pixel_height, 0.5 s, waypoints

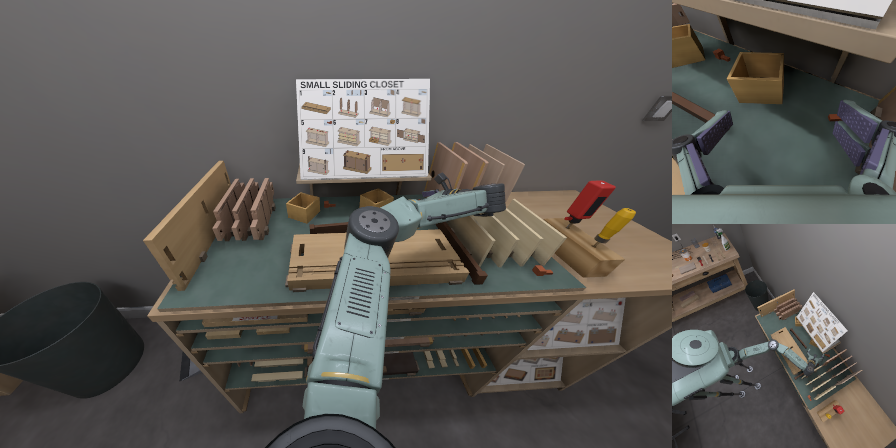R 267 416 669, -51 50 70, 81 0 58, 120. Base. Camera 507, 0 60 80, 100 0 0

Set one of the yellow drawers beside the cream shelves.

R390202081512504508500 B500500500
